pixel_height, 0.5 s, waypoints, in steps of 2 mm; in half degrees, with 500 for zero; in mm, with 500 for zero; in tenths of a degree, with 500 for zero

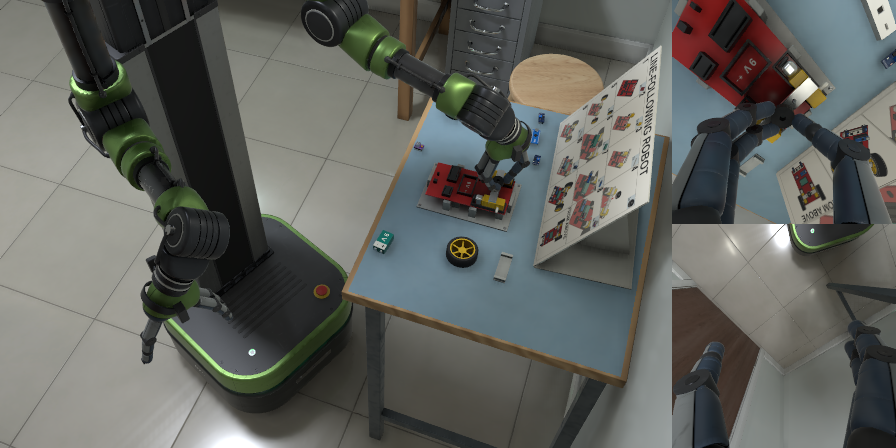R -305 1078 595, 0 100 0, 82 0 58, 126, tips 0 -75 146, 12 74 147, -12 74 147. L 287 1181 994, -2 100 0, 95 2 32, 14, tips 0 17 145, 12 -18 147, -12 -11 146. Base. Camera 2059, -4 80 60, 100 5 0

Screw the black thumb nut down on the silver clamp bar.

R185331490t500500500i500500500m500500500 L499179439499580498486t500493498i500509497m500505498 B500500500
